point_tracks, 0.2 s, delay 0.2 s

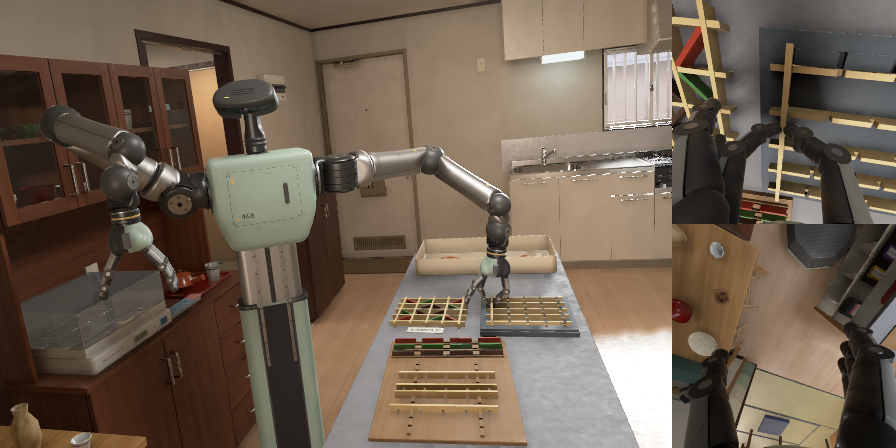R -434 140 1189, 11 97 20, 97 -15 20, 126, tips 0 -75 145, 23 74 147, 0 74 147, -23 74 147. L 499 244 1719, -2 97 22, 96 8 -26, 0, tips 0 8 144, 23 -77 145, 0 -9 146, -23 -78 145. Base. Camera 687, -11 -97 -20
0: (128.5, 233.7, 1.165)
1: (103.7, 292.1, 1.175)
2: (172.5, 280.6, 1.204)
3: (0.000, -0.075, 0.145)
4: (0.023, 0.074, 0.147)
5: (0.000, 0.074, 0.147)
6: (-0.023, 0.074, 0.147)
10: (494.5, 263.5, 1.692)
11: (494.6, 299.8, 1.716)
12: (488.1, 299.1, 1.722)
13: (0.000, 0.008, 0.144)
14: (0.023, -0.077, 0.145)
15: (0.000, -0.009, 0.146)
16: (-0.023, -0.078, 0.145)
base: (0.000, 0.000, 0.000)

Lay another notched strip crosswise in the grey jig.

0: (128.4, 233.7, 1.165)
1: (103.6, 292.2, 1.174)
2: (172.5, 280.6, 1.204)
10: (494.7, 264.5, 1.691)
11: (494.8, 301.0, 1.714)
12: (488.2, 300.2, 1.719)
13: (0.000, -0.010, 0.134)
14: (0.023, -0.077, 0.146)
15: (0.000, 0.021, 0.128)
16: (-0.023, -0.079, 0.145)
